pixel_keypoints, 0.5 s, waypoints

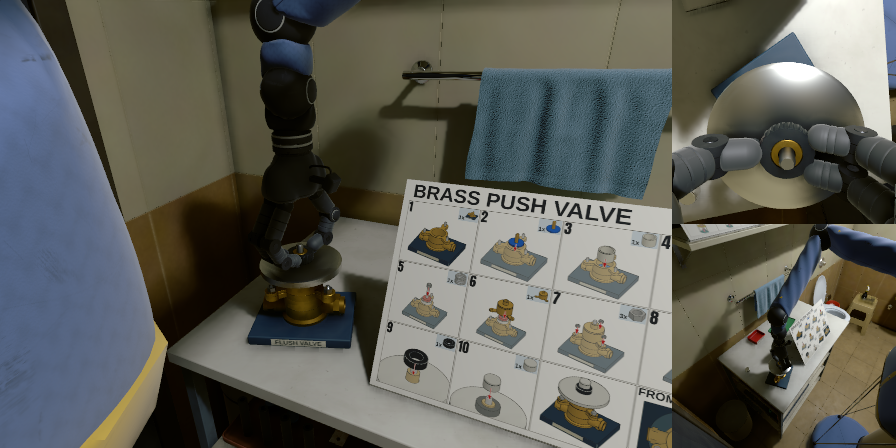R -57 53 720, 4 91 41, -69 32 -65, 33, tips 0 -28 158, 15 27 160, -15 26 160. Camera 1276, -4 -91 -42

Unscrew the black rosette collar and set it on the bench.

R458443499462538500466553501t500512495i500489495m500488495
